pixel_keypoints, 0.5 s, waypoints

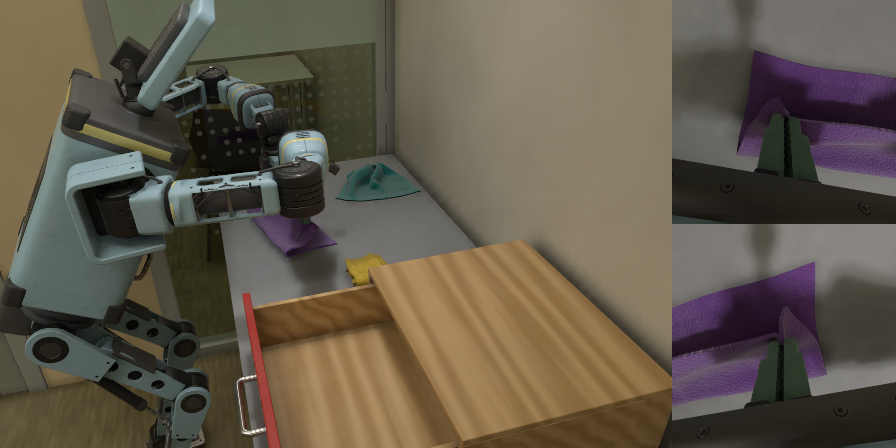R -81 -14 1480, 4 87 49, 45 42 -79, 3. L -164 -96 1626, 5 87 50, 44 43 -79, 3. Base. Camera 793, -5 -87 -50

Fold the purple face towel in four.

R480447526481504523483507527 L450409523454465525452463521 B500500500
